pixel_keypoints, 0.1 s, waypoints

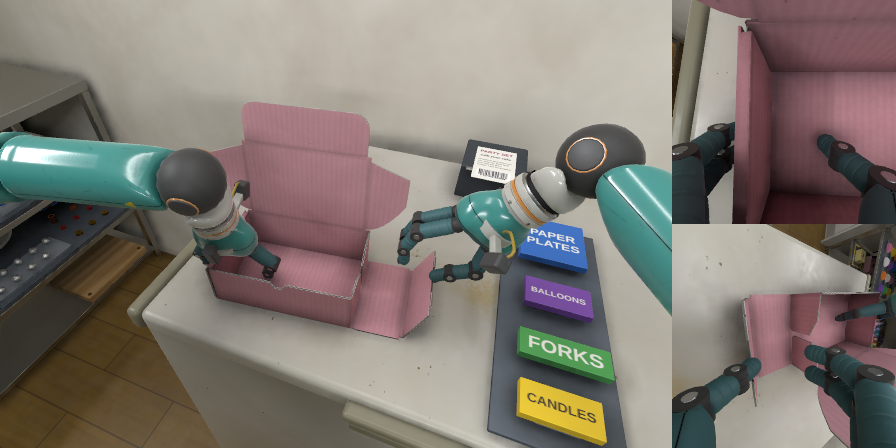R 120 52 525, -58 48 66, -78 -57 -27, 42, tips 0 -31 146, 12 28 146, -12 28 146. L -150 67 618, 3 48 88, 96 24 -16, 65, tips 0 41 145, 12 -41 147, -12 -41 146. Base. Camera 1269, 0 -74 -68

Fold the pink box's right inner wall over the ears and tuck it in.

R657501517601582515566541512t500492502i500501500m500500500 L391517515436578513382554512t500509501i500500500m500500500 B500500500
